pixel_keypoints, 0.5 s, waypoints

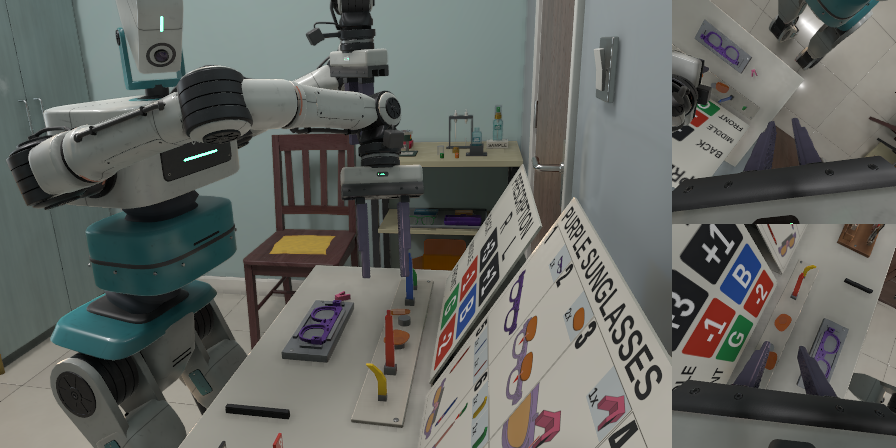R 79 74 899, 4 99 -9, -100 4 -3, 50. L 49 -165 1095, 6 95 29, -53 -22 82, 29. Base. Camera 438, -6 -95 -29

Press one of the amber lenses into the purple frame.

R560499524584606533542607548 L521278500 B500500500
